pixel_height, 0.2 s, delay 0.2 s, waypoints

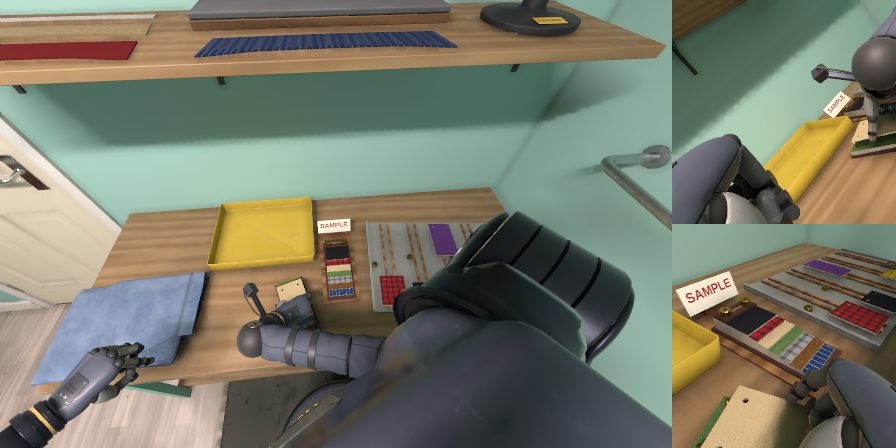R -125 744 293, -20 85 49, 92 0 39, 51, tips 17 2 125, 15 91 126, 7 44 63, -10 43 56, -22 41 51. L -400 605 104, 22 87 44, -40 50 -77, 0, tips 21 -44 80, 18 -48 125, 6 -44 75, -10 -40 66, -22 -38 60. Base. Head -42 52. Camera 796, 0 79 62, 100 0 0

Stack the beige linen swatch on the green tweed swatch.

R292293047500500501484t501527499i502474498m500500500r500500500l501500500 L146360191t500500500i500500500m500500500r500501501l499500501 B500500501 E503499
